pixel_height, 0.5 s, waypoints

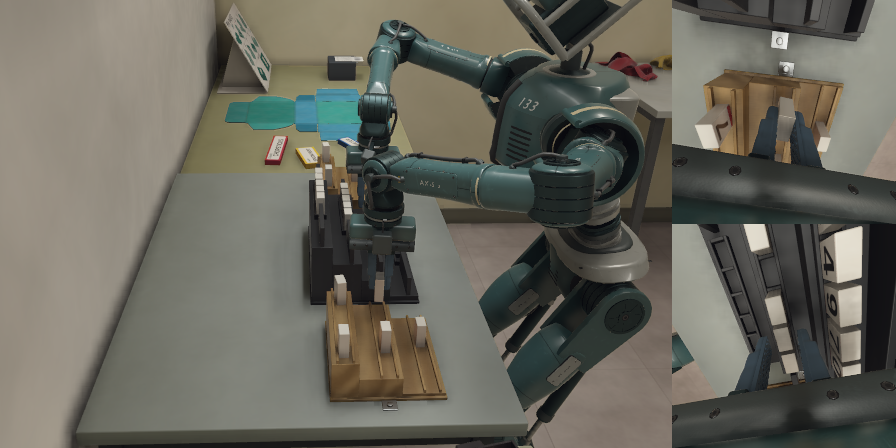R 86 649 1407, -1 100 -1, -100 -1 -5, 30. L 89 656 1084, 0 100 -1, 100 0 -6, 15. Base. Camera 758, 1 45 89, 100 -2 0

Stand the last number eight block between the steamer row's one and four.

R355167162500500500500 L376232145501495500485 B500500500
